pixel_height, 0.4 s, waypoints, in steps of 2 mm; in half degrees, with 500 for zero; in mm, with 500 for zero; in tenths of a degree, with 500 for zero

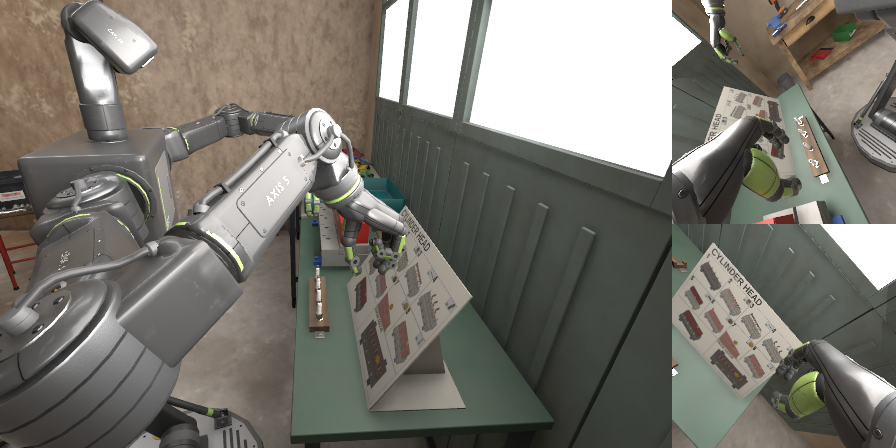R 61 268 453, -1 100 0, 94 1 34, 25, tips 15 27 124, 24 67 126, 6 67 125, -10 40 66, -21 39 60. L -61 341 887, 2 100 -1, -21 2 98, 55, tips 15 -12 124, 24 -82 126, 6 -82 126, -10 -40 66, -22 -39 60. Base. Camera 1403, 1 40 92, 100 -3 0

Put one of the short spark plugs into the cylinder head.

R368264568500499500501t500500500i500500500m500501500r500500500l500500500 L314212527497467506501t500501500i500500500m500499500r500500500l500500500 B500500500
